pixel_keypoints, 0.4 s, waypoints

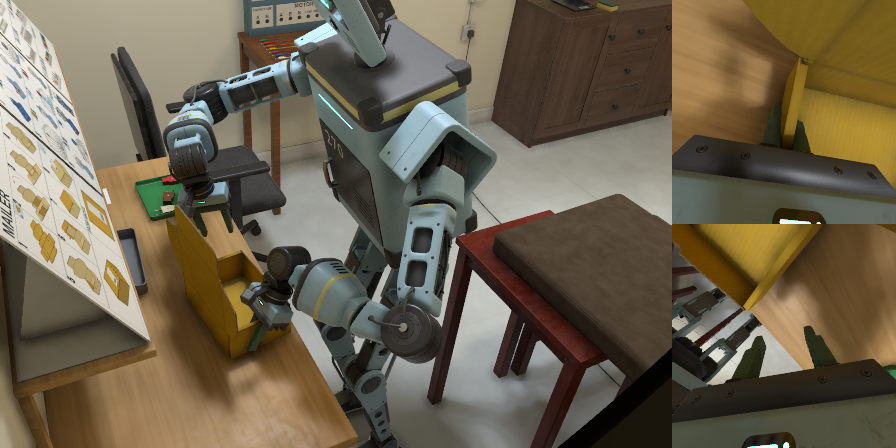R -289 12 1529, 17 73 66, -98 15 9, 54. L -185 257 1366, -43 85 31, -57 -52 64, 9. Base. Camera 1883, 5 -79 -61

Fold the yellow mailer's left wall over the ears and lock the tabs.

R340422544366484528341479543 L422618488397677490402688492 B501500500
